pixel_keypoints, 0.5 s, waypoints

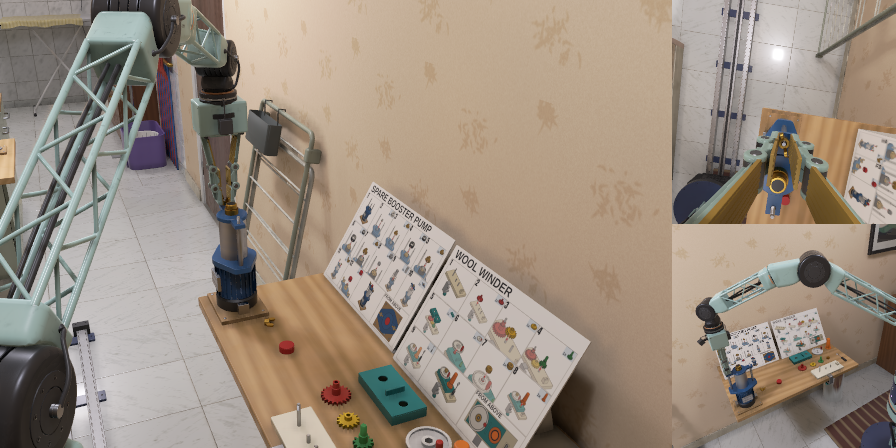R -281 -76 1719, 0 92 39, 91 -16 38, 17. Base. Camera 913, 0 -92 -40

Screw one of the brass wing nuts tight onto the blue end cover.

R385386500375454503401453498 B500500500
